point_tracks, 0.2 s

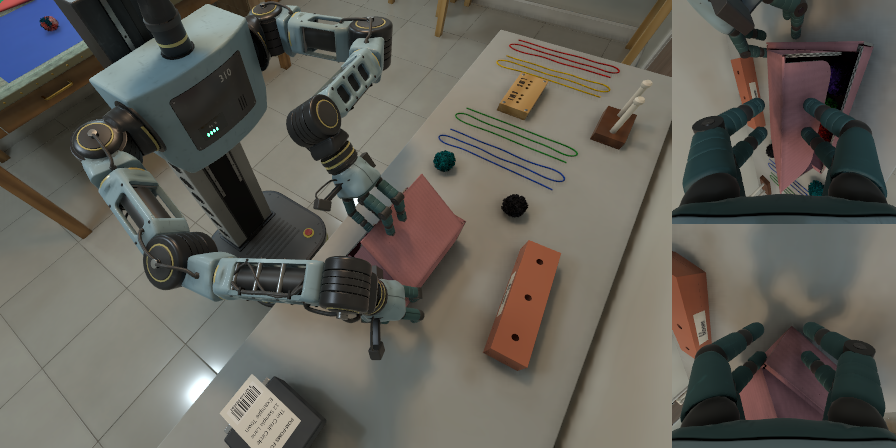R 117 161 626, 47 35 81, -88 17 44, 40, tips 19 -28 131, 19 28 131, -19 28 131, -19 -29 131. L 91 -5 617, 57 72 39, -53 -5 85, 39, tips 19 27 131, 19 -28 131, -19 -27 131, -19 28 131. Base. Camera 688, -7 -51 -86
0: (372.9, 297.1, 0.529)
1: (412.4, 307.1, 0.613)
2: (381.9, 308.8, 0.639)
3: (0.019, -0.028, 0.131)
4: (0.019, 0.028, 0.131)
5: (-0.019, 0.028, 0.131)
6: (-0.019, -0.029, 0.131)
10: (347.7, 170.0, 0.570)
11: (373.7, 219.8, 0.642)
12: (394.3, 221.0, 0.592)
13: (0.019, 0.027, 0.131)
14: (0.019, -0.028, 0.131)
15: (-0.019, -0.027, 0.131)
16: (-0.019, 0.028, 0.131)
base: (0.000, 0.000, 0.000)

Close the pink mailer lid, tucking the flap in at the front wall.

0: (372.8, 297.0, 0.530)
1: (412.3, 306.7, 0.614)
2: (381.6, 308.6, 0.640)
3: (0.019, -0.029, 0.131)
6: (-0.019, -0.021, 0.129)
10: (348.1, 171.2, 0.571)
11: (374.4, 220.8, 0.642)
12: (394.6, 222.0, 0.593)
13: (0.018, 0.026, 0.131)
14: (0.019, -0.027, 0.131)
15: (-0.019, -0.028, 0.131)
